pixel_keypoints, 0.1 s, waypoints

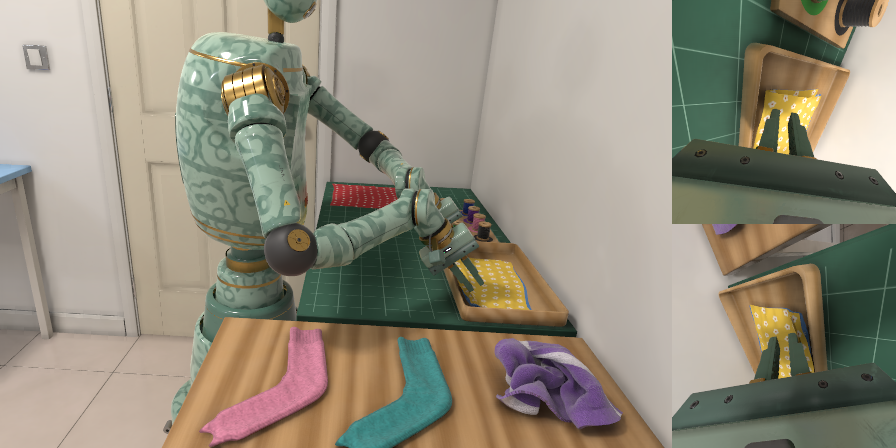R 292 123 1026, 62 75 26, -79 56 25, 14. L 305 59 1204, 61 75 26, 79 -56 -25, 14. Base. Camera 521, 4 -93 -36

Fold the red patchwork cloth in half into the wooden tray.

R601516496639572496625585496 L589474497623522497611533497 B501500500
